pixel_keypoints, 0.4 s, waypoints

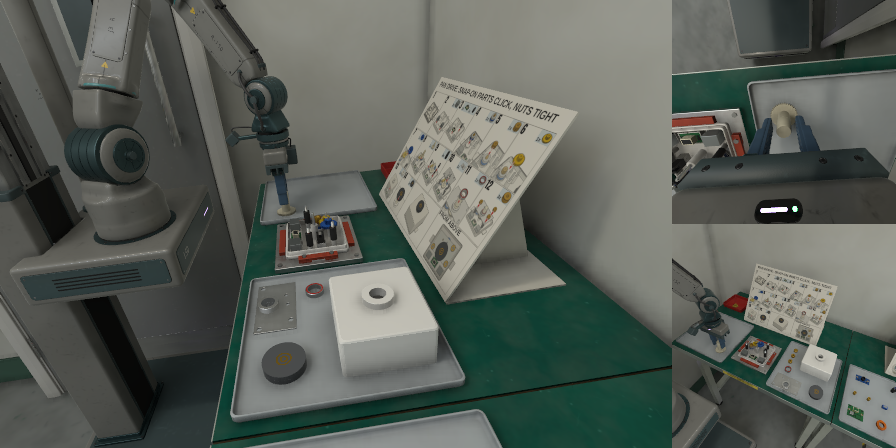R -122 -65 853, 9 88 46, -12 -45 88, 33. Base. Camera 376, -9 -88 -47

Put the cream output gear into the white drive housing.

R438382500447459517447455484 B500500500
